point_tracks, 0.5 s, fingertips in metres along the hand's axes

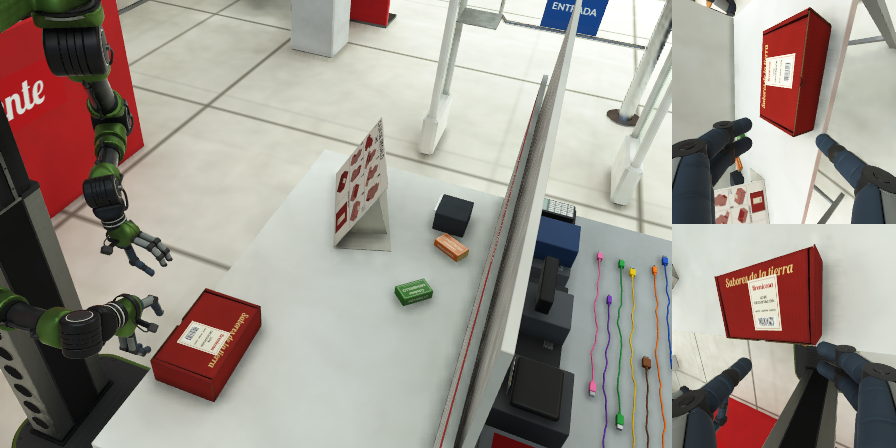R -432 246 1305, 16 43 89, -32 88 -36, 71, tips 0 -44 145, 12 44 147, -12 44 146. L -470 108 1470, 67 71 21, -65 41 64, 69, tips 0 44 145, 12 -42 147, -12 -42 147. Base. Camera 1261, 6 -76 -65
0: (123.5, 313.8, 1.198)
1: (157.6, 310.4, 1.321)
2: (140.6, 347.1, 1.288)
3 thumb: (0.000, -0.044, 0.145)
4 index: (0.012, 0.044, 0.147)
5 middle: (-0.012, 0.044, 0.146)
10: (121.5, 231.6, 1.444)
11: (148.5, 270.2, 1.498)
12: (163.4, 257.8, 1.441)
13 thumb: (0.000, 0.044, 0.145)
14 index: (0.012, -0.042, 0.147)
15 middle: (-0.012, -0.042, 0.147)
base: (0.000, 0.000, 0.000)

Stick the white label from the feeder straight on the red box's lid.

0: (112.2, 316.1, 1.175)
1: (147.5, 312.7, 1.298)
2: (129.9, 349.8, 1.265)
10: (121.5, 231.6, 1.444)
11: (148.4, 270.2, 1.499)
12: (163.4, 257.8, 1.441)
14 index: (0.012, -0.043, 0.146)
